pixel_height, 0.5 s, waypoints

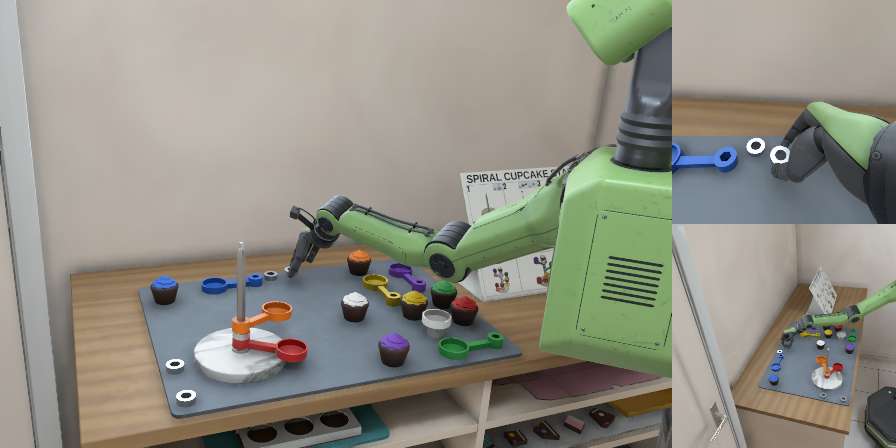R -71 629 1446, -42 91 1, 1 0 100, 15, tips 15 24 124, 15 65 125, 7 44 71, -10 40 63. Base. Camera 671, 2 34 94, 100 -5 0

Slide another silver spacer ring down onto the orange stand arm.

R287224153500500498485t501506499i501493498m500500494r500501495 B500500500
